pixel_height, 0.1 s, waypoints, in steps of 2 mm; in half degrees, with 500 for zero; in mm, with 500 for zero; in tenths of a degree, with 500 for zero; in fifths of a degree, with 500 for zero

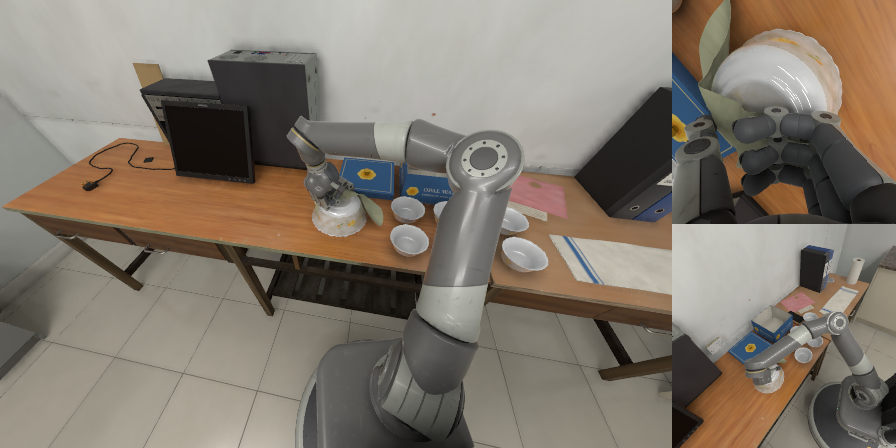R -21 548 592, 19 97 15, -74 24 -62, 52, tips 0 -102 171, 30 -29 117, 0 -26 115, -30 -28 115. Base. Head -5 48. Camera 1363, 0 74 67, 100 0 0

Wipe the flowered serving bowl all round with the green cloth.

R331210402499421501485t500509505i500505506m500503510r500503504 B500500500 E502499
